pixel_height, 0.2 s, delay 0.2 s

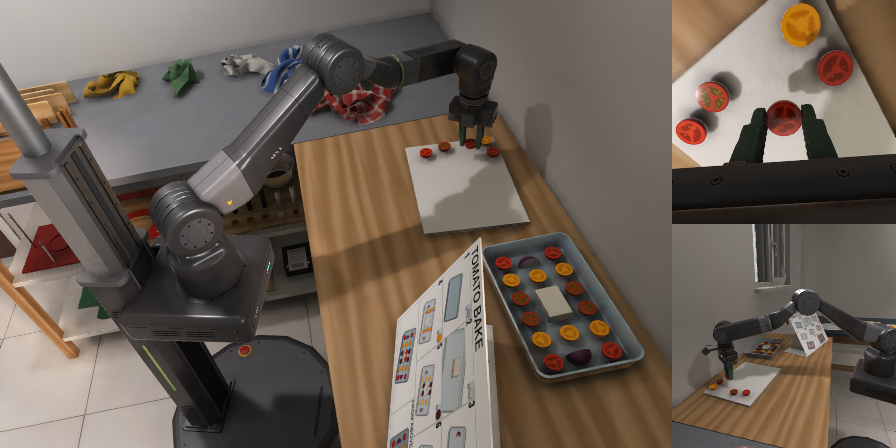R 247 869 1119, 0 100 0, 88 0 -47, 31. Base. Camera 938, -9 71 70, 99 13 0

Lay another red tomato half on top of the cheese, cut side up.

R471142076500500500498 B500500500
